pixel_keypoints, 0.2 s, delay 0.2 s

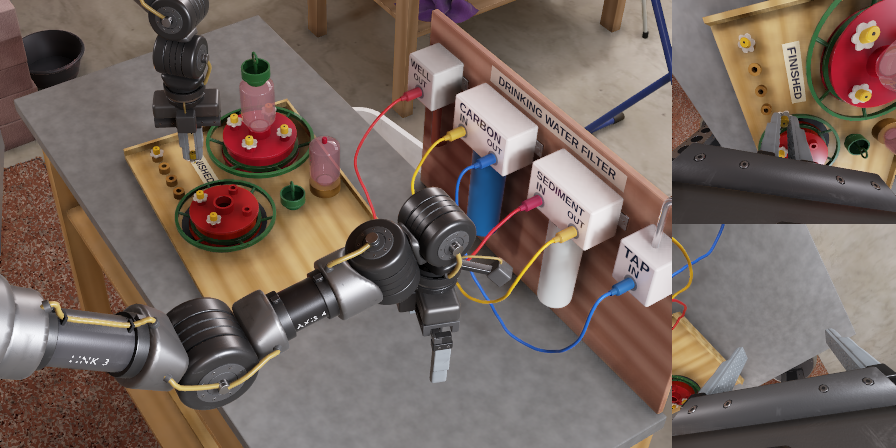R 121 152 1485, 0 71 70, 18 69 -70, 110. L -252 -128 1970, 0 71 70, 100 -3 3, 11. Camera 1388, 0 -71 -70

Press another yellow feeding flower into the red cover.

R595577500 L386324476397404477385405477
